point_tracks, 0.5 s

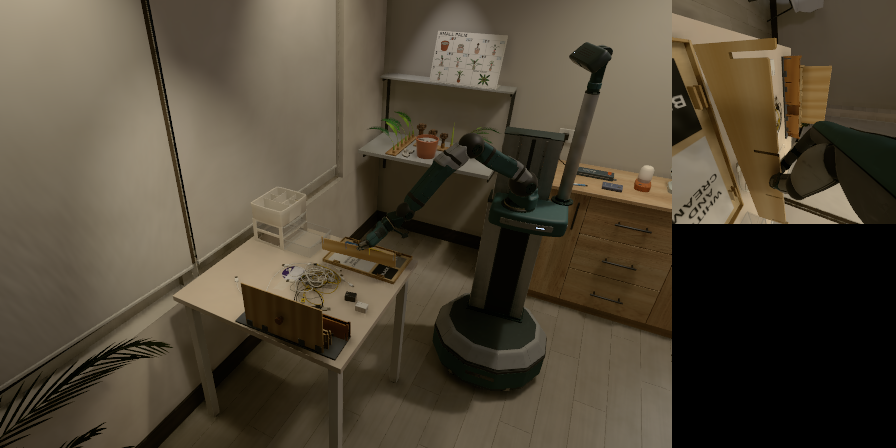R 97 95 1873, -65 40 65, -49 43 -76, 0, tips 15 38 124, 17 52 125, 7 45 63. Base. Camera 1151, 0 -86 -51
0: (379.3, 235.0, 1.795)
1: (359.7, 245.1, 1.881)
2: (357.5, 247.4, 1.865)
3: (0.015, 0.038, 0.124)
4: (0.017, 0.052, 0.125)
5: (0.007, 0.045, 0.063)
base: (0.000, 0.000, 0.000)

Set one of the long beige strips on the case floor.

0: (379.4, 241.8, 1.809)
1: (359.9, 251.5, 1.895)
2: (357.6, 253.9, 1.880)
3: (0.017, 0.044, 0.123)
4: (0.018, 0.047, 0.123)
5: (0.007, 0.044, 0.064)
base: (0.000, 0.000, -0.001)
